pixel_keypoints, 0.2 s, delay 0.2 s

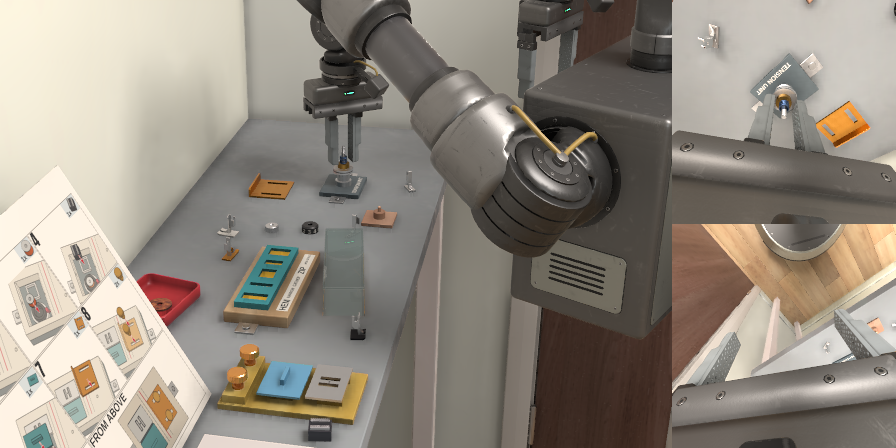R 305 -209 1624, 0 90 43, -61 34 -72, 110. L 11 -107 1725, 1 90 43, -92 17 -34, 22. Base. Camera 1562, -1 -90 -43

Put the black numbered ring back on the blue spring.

R714162500 L506265494 B500500500
